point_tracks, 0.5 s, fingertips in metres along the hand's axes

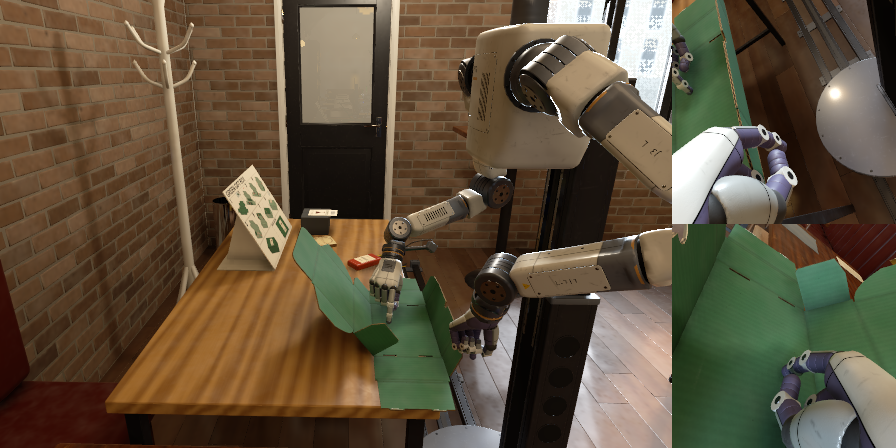R 145 235 1192, -4 98 21, -34 19 -92, 0, tips 32 78 94, 28 110 121, 5 40 64, -10 38 59, -22 37 54. L 287 283 871, 4 100 6, 17 5 -98, 0, tips 33 -78 94, 29 -109 121, 5 -41 64, -10 -38 58, -22 -37 54. Base. Camera 1413, 0 -95 -33
0: (391.5, 267.3, 1.167)
1: (389.5, 308.2, 1.202)
2: (387.7, 310.9, 1.183)
3 thumb: (0.032, 0.078, 0.094)
4 index: (0.028, 0.110, 0.121)
5 middle: (0.005, 0.040, 0.064)
6 ring: (-0.010, 0.038, 0.059)
7 little: (-0.022, 0.037, 0.054)
10: (478.6, 306.2, 0.864)
11: (482.6, 367.9, 0.861)
12: (477.7, 364.2, 0.881)
13 thumb: (0.033, -0.078, 0.094)
14 index: (0.029, -0.109, 0.121)
15 middle: (0.005, -0.041, 0.064)
16 ring: (-0.010, -0.038, 0.058)
17 little: (-0.022, -0.037, 0.054)
base: (0.000, 0.000, 0.000)

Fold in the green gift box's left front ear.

0: (392.1, 271.9, 1.172)
1: (390.4, 311.1, 1.214)
2: (388.8, 314.3, 1.196)
4 index: (0.025, 0.079, 0.126)
7 little: (-0.022, 0.037, 0.055)
10: (451.8, 301.0, 0.858)
11: (454.7, 362.8, 0.857)
12: (450.6, 358.9, 0.877)
13 thumb: (0.033, -0.079, 0.095)
